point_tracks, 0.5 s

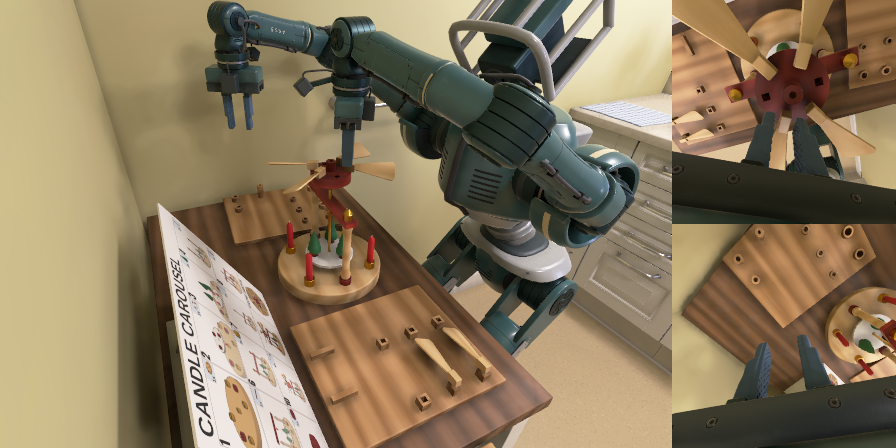R -216 -228 867, -2 83 56, 100 7 -6, 30. L 22 -130 739, -3 83 55, 9 -55 83, 21. Base. Camera 1388, 2 -83 -55
0: (232.6, 66.0, 0.800)
1: (228.7, 121.6, 0.869)
2: (250.3, 122.7, 0.866)
10: (349.5, 92.2, 0.673)
11: (347.2, 151.5, 0.757)
12: (345.9, 160.2, 0.722)
base: (0.000, 0.000, 0.000)

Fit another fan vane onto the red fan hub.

0: (232.7, 66.0, 0.800)
1: (228.7, 121.6, 0.869)
2: (250.3, 122.7, 0.866)
10: (350.8, 114.5, 0.615)
11: (351.1, 175.8, 0.700)
12: (344.9, 187.0, 0.663)
